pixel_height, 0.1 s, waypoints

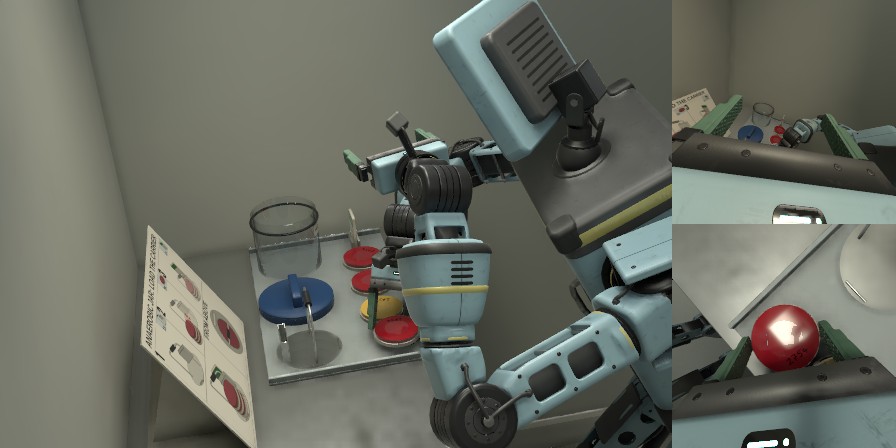R 17 1061 1568, -17 88 -44, -93 0 36, 92. L 20 586 1361, -32 7 95, 94 -7 32, 110. Base. Camera 1098, -5 46 88, 100 10 0

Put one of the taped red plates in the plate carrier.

R386320053500517500495 L385146512500500500500 B500500500
